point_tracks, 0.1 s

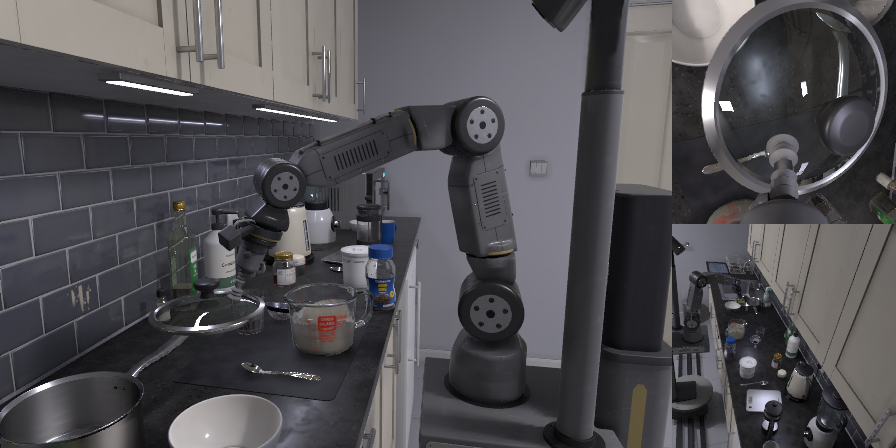R -164 118 758, -38 92 10, -92 -38 3, 0. Base. Camera 442, -1 -98 -17
0: (260.2, 227.4, 0.746)
1: (239.0, 298.3, 0.758)
2: (227.6, 293.5, 0.758)
base: (0.000, 0.000, 0.000)

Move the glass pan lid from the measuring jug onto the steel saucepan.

0: (231.6, 232.7, 0.718)
1: (209.5, 306.4, 0.728)
2: (197.5, 301.5, 0.728)
